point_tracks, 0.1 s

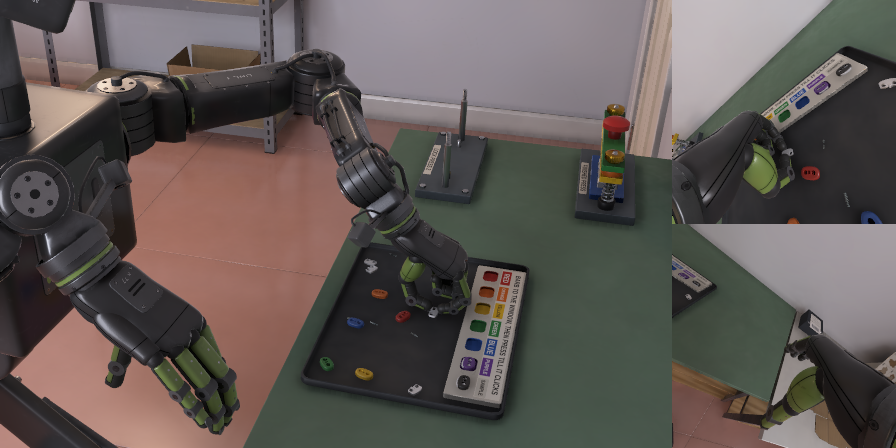R -154 154 861, 0 86 51, 94 17 -28, 96, tips 15 -12 123, 21 106 124, 4 106 125, -13 107 122, -28 104 102. L 142 125 1311, 2 86 52, -96 -12 24, 1, tips 17 -34 106, 19 -56 108, 7 -44 68, -10 -41 61, -22 -40 55. Base. Camera 789, 0 -86 -52
0: (156.6, 282.6, 0.799)
1: (114.7, 375.6, 0.877)
2: (226.2, 403.1, 0.844)
3: (0.015, -0.012, 0.123)
4: (0.021, 0.106, 0.124)
5: (0.004, 0.106, 0.125)
6: (-0.013, 0.107, 0.122)
7: (-0.028, 0.104, 0.102)
10: (438.0, 239.5, 1.249)
11: (428.0, 310.2, 1.314)
12: (442.5, 312.3, 1.309)
13: (0.017, -0.034, 0.106)
14: (0.019, -0.056, 0.108)
15: (0.007, -0.044, 0.068)
16: (-0.010, -0.041, 0.061)
17: (-0.022, -0.040, 0.055)
base: (0.000, 0.000, 0.000)

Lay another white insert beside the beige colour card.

0: (156.5, 282.9, 0.799)
1: (114.8, 375.9, 0.877)
2: (226.3, 403.3, 0.844)
10: (438.1, 241.1, 1.250)
11: (428.4, 311.7, 1.314)
12: (442.3, 313.8, 1.309)
13: (0.017, -0.035, 0.105)
14: (0.019, -0.053, 0.107)
17: (-0.021, -0.040, 0.056)
